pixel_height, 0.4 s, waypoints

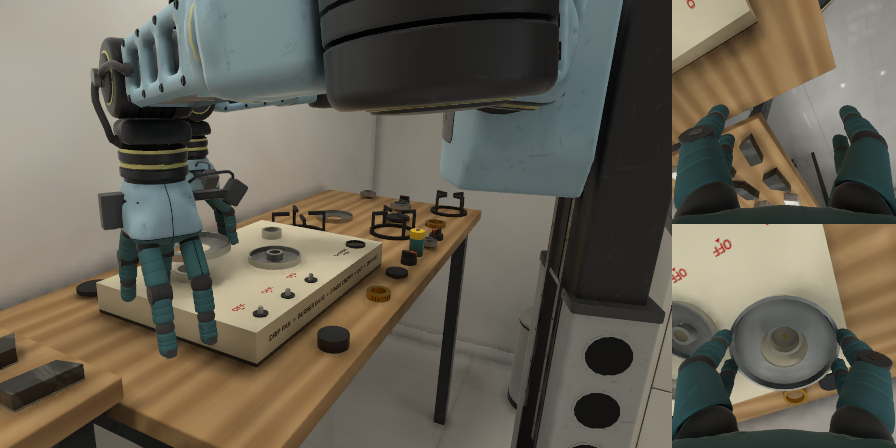R -221 239 710, 0 100 0, -78 0 -63, 106, tips 19 -61 131, 19 62 131, -19 62 131, -19 -62 131. L -165 218 430, 0 100 0, 60 0 -80, 112, tips 19 66 131, 19 -66 131, -19 -66 131, -19 66 131. Base. Camera 361, 1 28 96, 100 -3 0

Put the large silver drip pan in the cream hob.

R192247110500500500485t499522503i502465503m502464503r502535503 L164308143t500501501i500500501m500500500r500500500 B500500500
